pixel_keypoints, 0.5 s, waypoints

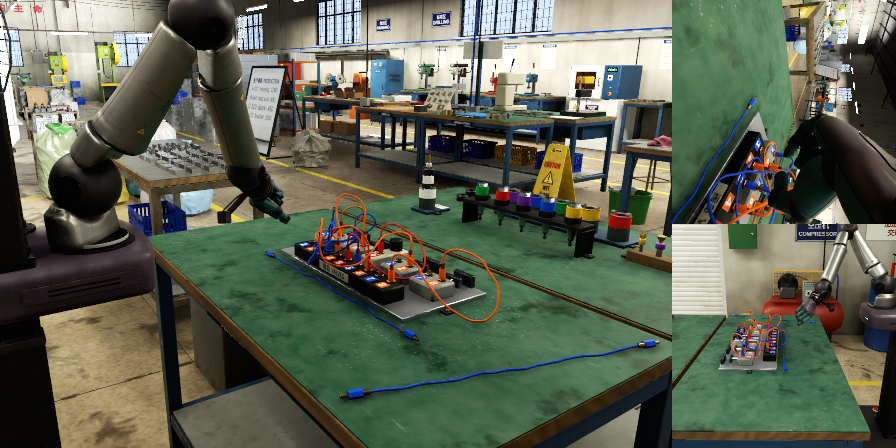R -128 -11 1333, 61 55 57, -54 -24 81, 9, tips 17 30 107, 18 64 108, 6 44 74, -10 40 66, -21 39 60. Base. Camera 510, 0 -96 -27

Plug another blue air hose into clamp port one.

R462458432482523441469519437t500499500i499500500m499500500r500500500l500500500 B500500500
